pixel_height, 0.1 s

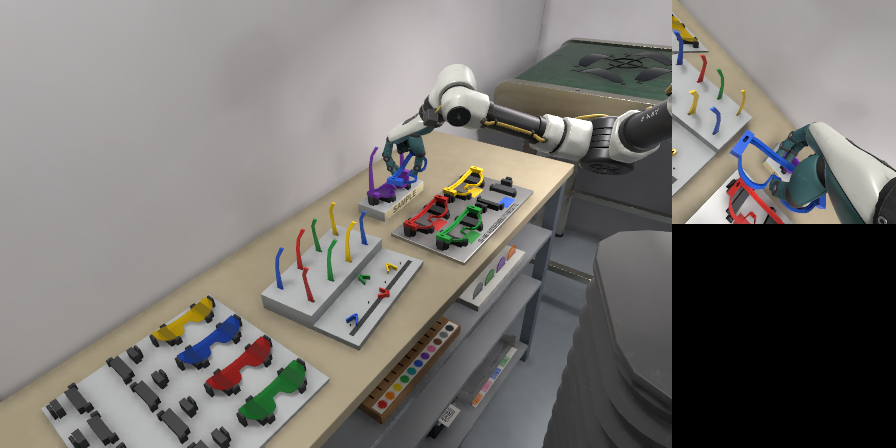R 111 526 966, 0 100 0, -89 0 46, 29, tips 15 23 124, 24 67 125, 6 67 125, -10 43 56, -22 42 51. Base. Camera 697, -5 56 82, 100 9 0

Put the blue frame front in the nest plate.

R403169172500500500485t501515496i499493498m500493498r500500500l501499501 B477474457
